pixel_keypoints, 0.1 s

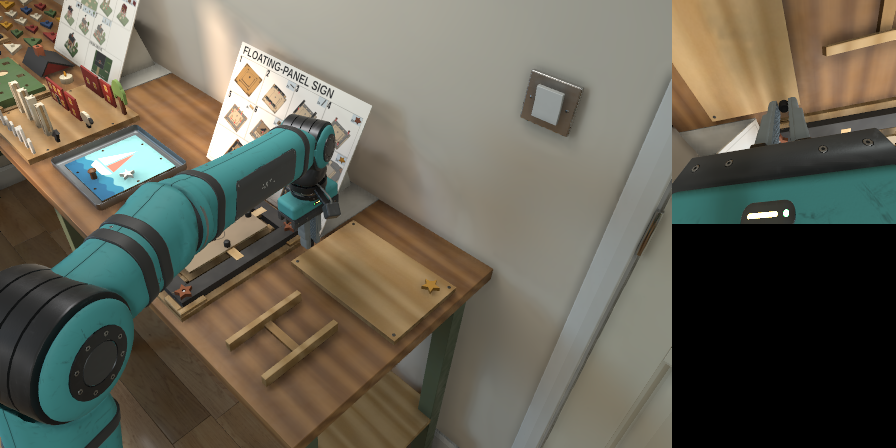R -50 29 1106, 0 75 67, -71 47 -52, 13. Base. Camera 1642, 0 -75 -67

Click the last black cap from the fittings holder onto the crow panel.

R427448499436517496428524503 B500500500
